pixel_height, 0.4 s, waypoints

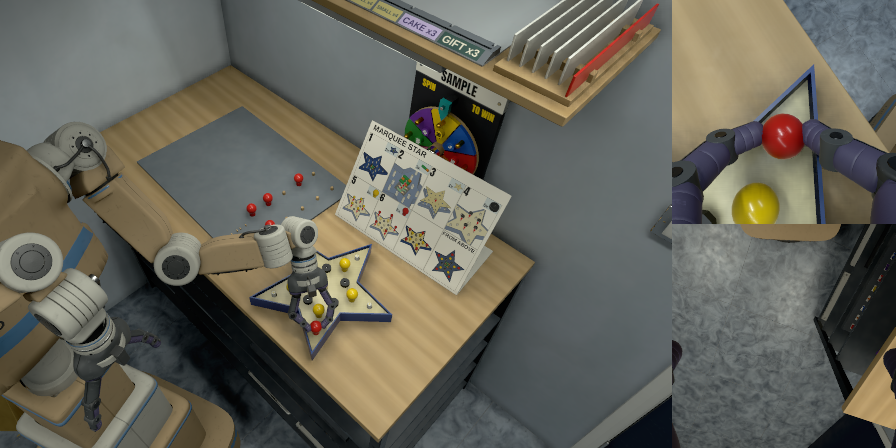R -325 794 329, 0 100 0, 41 0 91, 126, tips 0 -74 146, 0 74 147. L -36 1093 590, 16 84 -53, -96 0 -28, 20, tips 0 18 144, 0 -19 145. Base. Camera 1158, 1 77 64, 100 -1 0

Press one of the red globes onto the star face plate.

R124380364 L314327047500500500485t500461475i500554455 B500500500
